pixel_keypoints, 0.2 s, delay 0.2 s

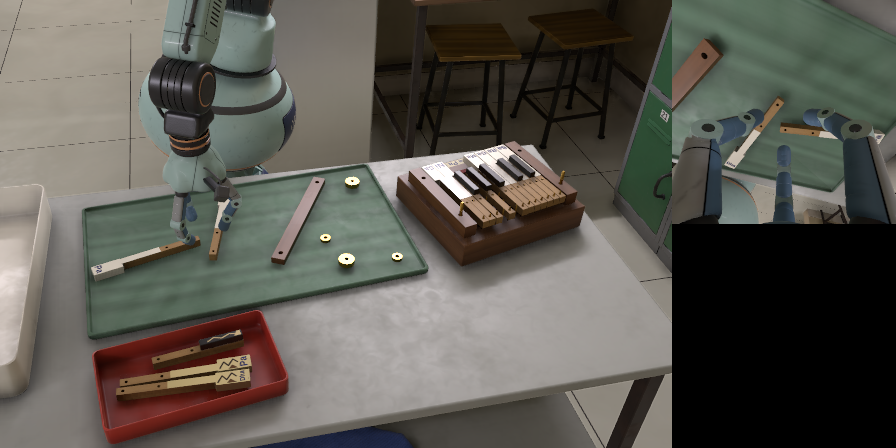R -219 1 1182, -1 78 63, -99 5 -9, 52, tips 0 -34 147, 29 17 147, -29 17 147. Base. Camera 818, 1 -78 -63

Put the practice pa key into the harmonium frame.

R329417495362513487316503503i500500500m500500500 B500500500
